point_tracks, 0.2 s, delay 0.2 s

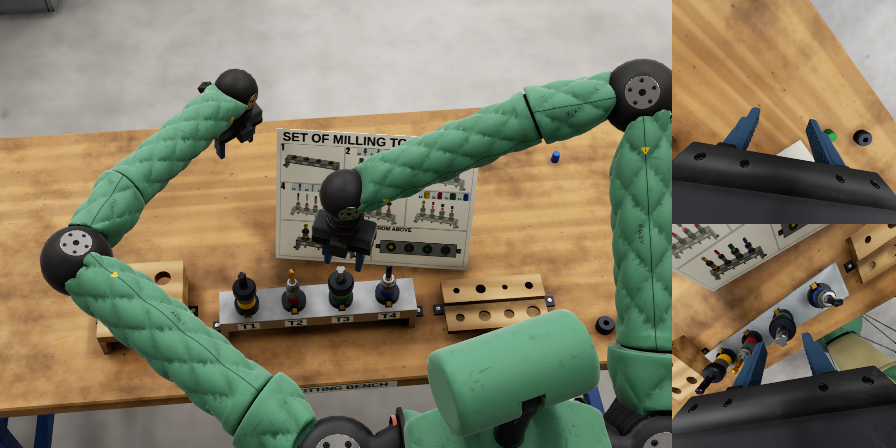R 15 70 1665, 0 57 82, 96 23 -16, 50. L -225 -177 1937, -12 44 89, 78 -51 35, 65. Base. Camera 2426, 0 -57 -82
0: (343.4, 223.4, 1.566)
1: (325.1, 255.0, 1.670)
2: (360.4, 263.9, 1.659)
10: (234.6, 113.9, 1.830)
11: (249.6, 134.4, 1.952)
12: (217.9, 152.8, 1.922)
base: (0.000, 0.000, 0.000)

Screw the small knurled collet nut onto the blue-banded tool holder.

0: (384.8, 195.5, 1.572)
1: (364.4, 230.3, 1.673)
2: (399.0, 236.0, 1.666)
10: (250.8, 106.1, 1.864)
11: (273.1, 124.7, 1.983)
12: (235.5, 127.4, 1.979)
